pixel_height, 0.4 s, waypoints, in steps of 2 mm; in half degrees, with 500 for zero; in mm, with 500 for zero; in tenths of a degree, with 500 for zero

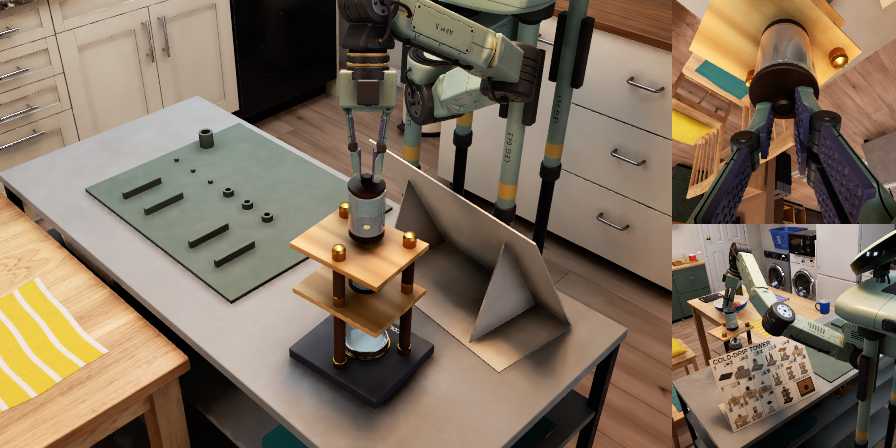R 41 638 1031, -1 93 -38, 100 0 -2, 17. Base. Camera 1828, -1 58 81, 100 1 0

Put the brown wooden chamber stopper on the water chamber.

R366171592500500500492 B500500500
